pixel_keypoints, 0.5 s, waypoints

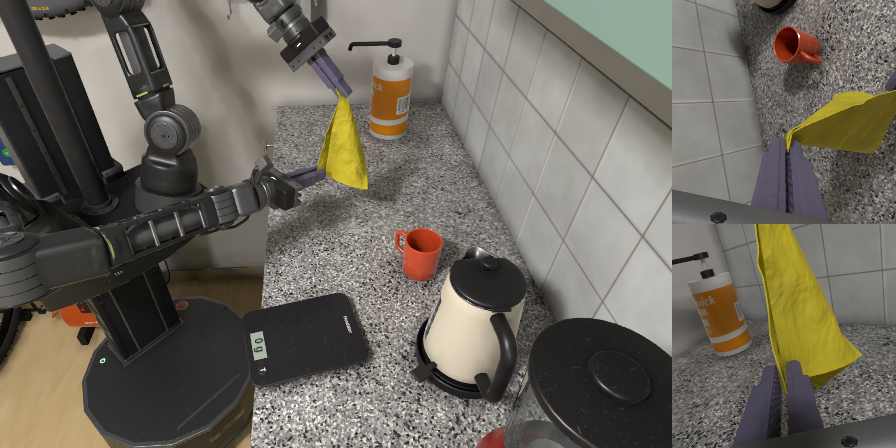R -42 -116 1028, 70 -32 64, 70 47 -53, 8. L 16 -280 952, 62 72 30, -64 26 72, 2. Camera 1650, 0 -75 -66

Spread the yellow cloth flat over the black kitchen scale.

R440444500478420498484426502 L470231500502307502511298497
